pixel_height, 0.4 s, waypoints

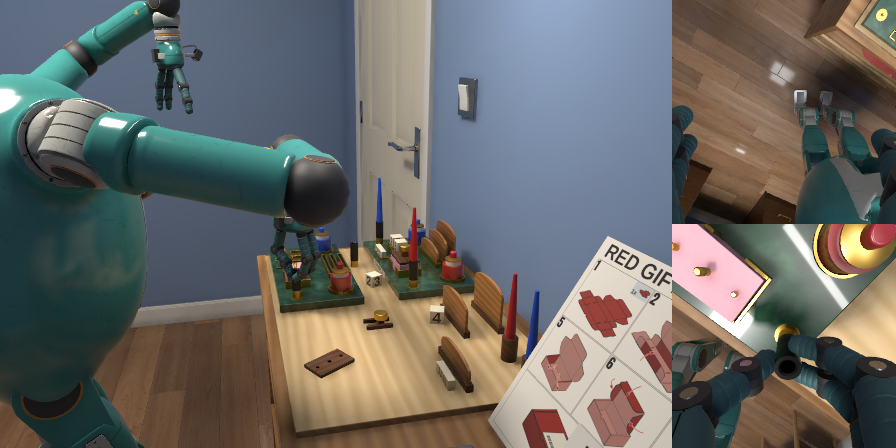R -92 418 999, -1 100 1, 80 1 -59, 7, tips 0 -12 145, 12 11 145, -12 13 146. L -393 124 1352, 0 100 -1, 62 -1 -78, 126, tips 0 75 145, 12 -74 147, -12 -74 147. Base. Camera 507, -1 31 95, 100 3 0

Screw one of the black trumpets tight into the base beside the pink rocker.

R294271088499544500493t500515493i500489495m500487494 L175105383 B500500500
